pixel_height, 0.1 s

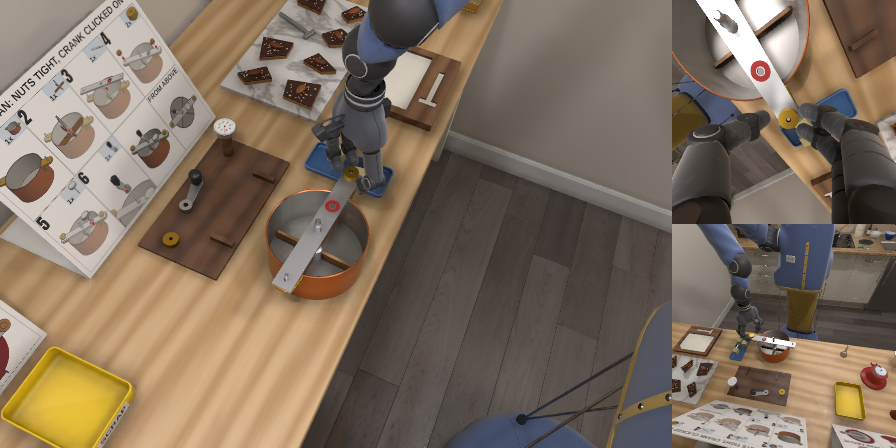R 83 785 614, 1 100 0, -48 1 88, 36, tips 0 -30 176, 15 29 178, -15 28 178. Camera 901, 6 84 54, 100 -7 0

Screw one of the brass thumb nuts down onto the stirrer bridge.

R353170115499493500499t500501500i500500500m500501500
